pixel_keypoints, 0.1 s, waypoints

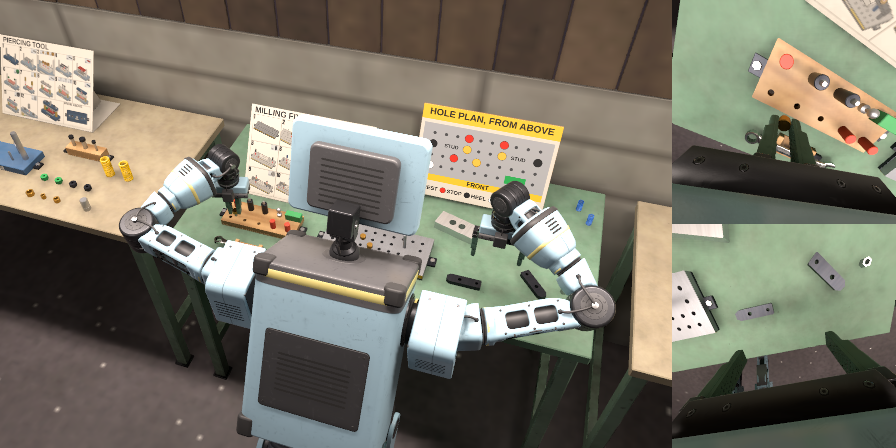R 425 83 1661, 3 69 72, 95 21 -24, 110. L -316 -45 1957, 3 68 73, 100 3 -7, 16. Base. Camera 1468, -4 -68 -73

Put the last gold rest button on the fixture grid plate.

R667500500634537500683554500 L406438484414481485408481484 B500500500
